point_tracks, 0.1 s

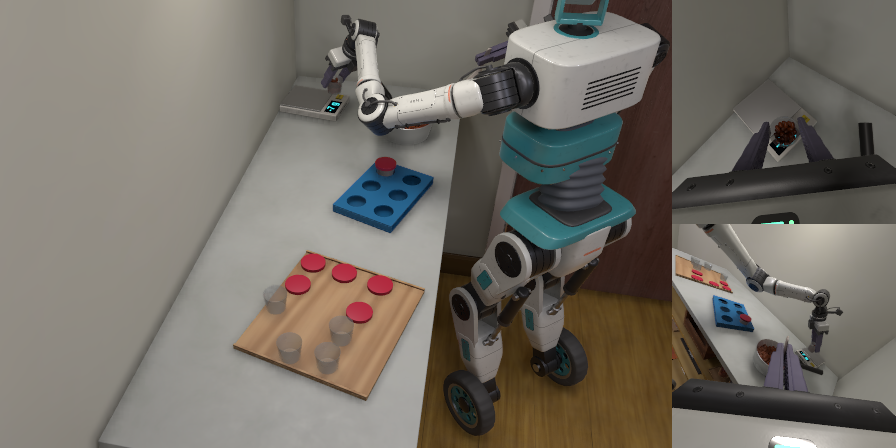R 418 -475 1968, -92 38 -10, -38 -84 39, 3. L -9 -442 2099, -33 33 88, 82 -35 44, 51. Base. Camera 1091, 1 -78 -63
0: (517.0, 43.7, 1.980)
1: (481.7, 61.3, 1.963)
2: (477.9, 55.3, 1.972)
10: (345.8, 58.3, 1.993)
11: (341.7, 76.5, 2.115)
12: (322.7, 82.5, 2.084)
base: (0.000, 0.000, 0.000)

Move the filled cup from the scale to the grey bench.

0: (517.0, 43.7, 1.980)
1: (481.4, 60.9, 1.964)
2: (478.2, 55.8, 1.971)
10: (345.8, 58.2, 1.994)
11: (341.5, 76.5, 2.115)
12: (323.0, 82.3, 2.084)
base: (0.000, 0.000, 0.001)
